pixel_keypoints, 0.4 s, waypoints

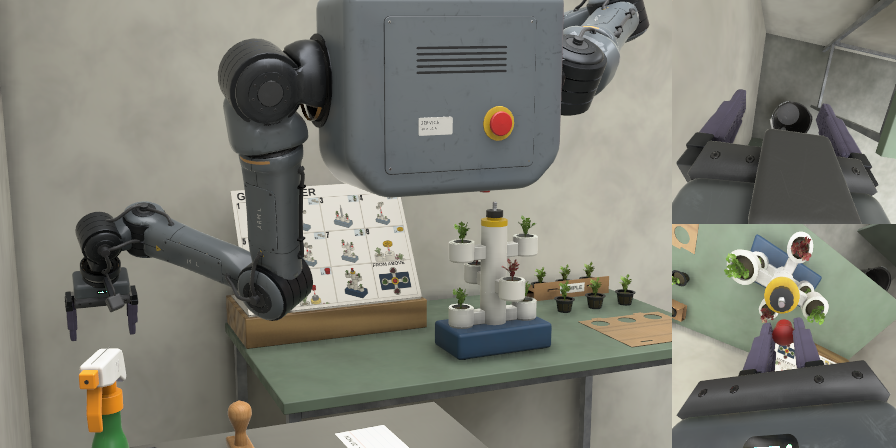R 321 -89 1873, 1 98 18, -52 16 -84, 26. L -431 192 1608, -13 81 57, 95 -7 31, 94. Base. Camera 624, -2 -98 -18

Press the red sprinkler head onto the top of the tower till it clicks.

R650355498651438493647440504 L266578500
